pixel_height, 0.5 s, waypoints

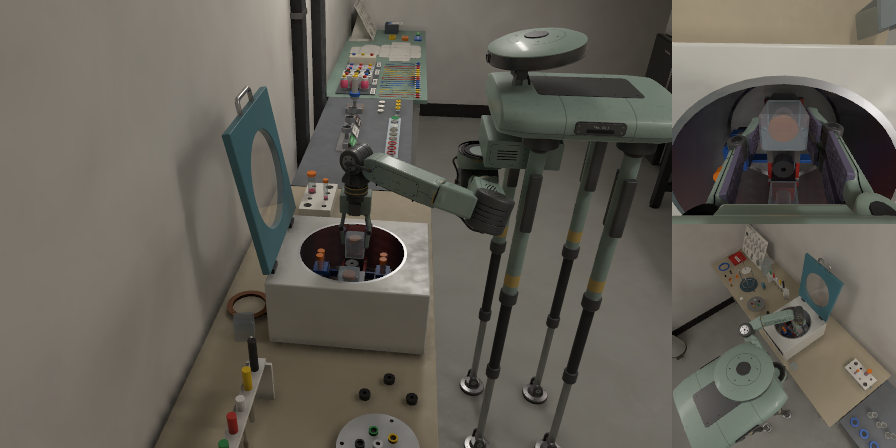R 50 852 1333, 0 100 0, 99 0 -12, 52. Base. Camera 1036, 0 52 86, 100 0 0

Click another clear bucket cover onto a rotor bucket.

R354240177500500500488
